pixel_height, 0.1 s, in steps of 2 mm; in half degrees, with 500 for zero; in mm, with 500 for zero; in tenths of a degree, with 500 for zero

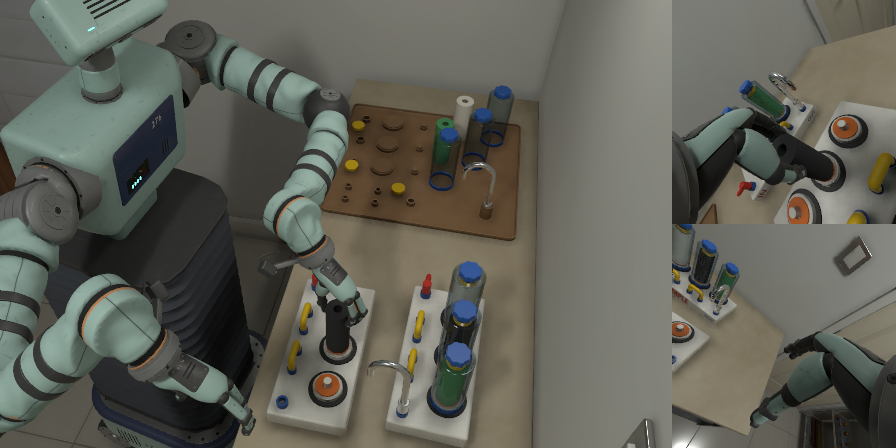R -159 779 385, 0 100 0, 93 0 -38, 81, tips 13 -10 103, 18 89 104, 3 90 105. L 2 935 636, -1 100 -3, -85 0 53, 36, tips 13 -12 104, 17 -61 105, 3 -61 105. Base. Camera 1906, 0 74 67, 100 0 0

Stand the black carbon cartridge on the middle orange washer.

R213408564 L337314485500500500485t500496500i500503500m500502500 B500500500
